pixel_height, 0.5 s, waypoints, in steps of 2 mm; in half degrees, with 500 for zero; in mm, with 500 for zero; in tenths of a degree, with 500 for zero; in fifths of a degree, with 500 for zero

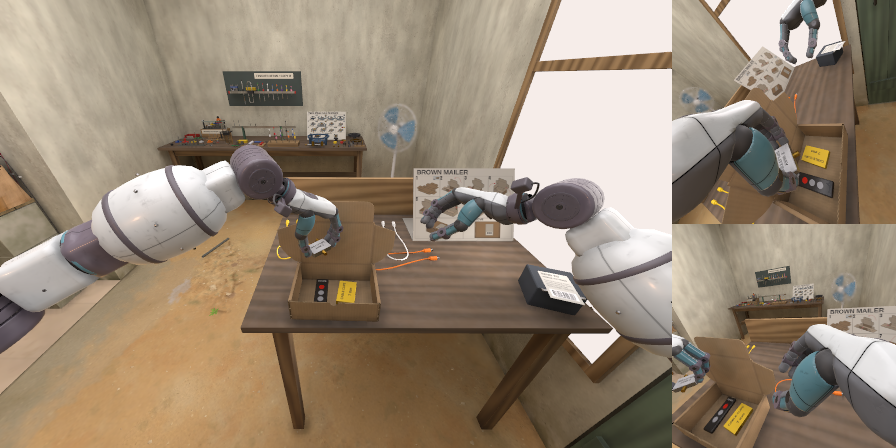R 245 326 518, -66 75 10, -2 -15 99, 35, tips 21 30 153, 30 86 154, 6 86 154. L -41 371 505, 2 100 5, -80 5 -60, 50, tips 22 -21 154, 30 -91 155, 7 -91 154. Base. Head 0 31. Camera 1412, 0 52 85, 100 0 0

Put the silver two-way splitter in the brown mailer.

R414232514487501558501t500499500i500501500m500500500 L346271464495565505485t501482498i500511498m500507498 B500500500
